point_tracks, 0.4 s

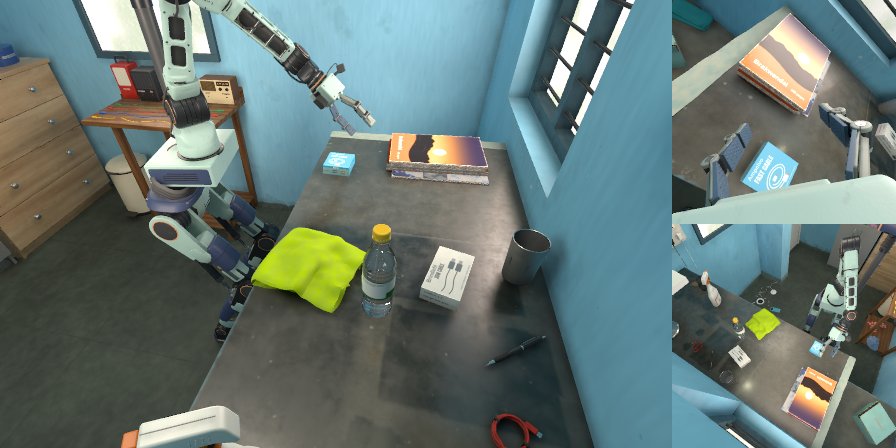R 80 -313 1127, 71 62 34, 42 2 -91, 113. Base. Camera 614, -3 -76 -64
0: (333.2, 98.3, 1.086)
1: (350.2, 130.5, 1.187)
2: (370.3, 120.7, 1.066)
base: (0.000, 0.000, 0.000)

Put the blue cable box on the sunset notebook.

0: (326.9, 99.0, 1.074)
1: (345.2, 128.3, 1.185)
2: (359.2, 129.0, 1.053)
